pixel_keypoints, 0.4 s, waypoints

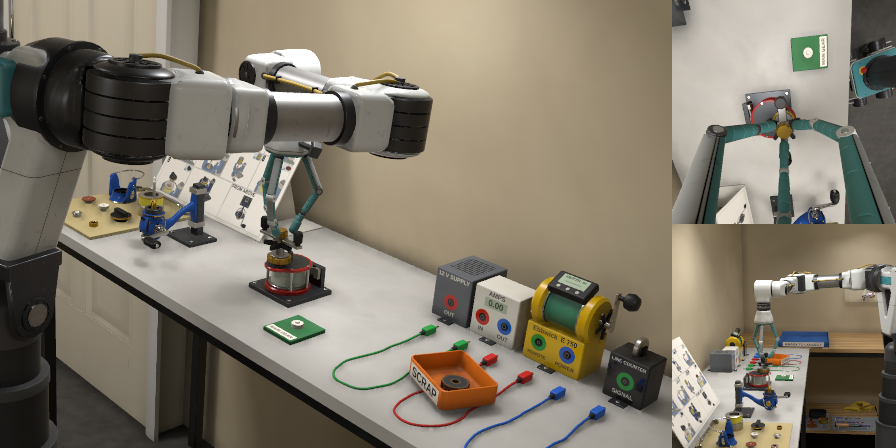R -102 6 1688, -9 94 33, -98 -4 -17, 29, tips 0 -20 199, 18 10 200, -18 11 200. Base. Camera 715, 9 -94 -33

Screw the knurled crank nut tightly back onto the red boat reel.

R450413499450500509440510491t500500500i500500500m500500500 B500500500
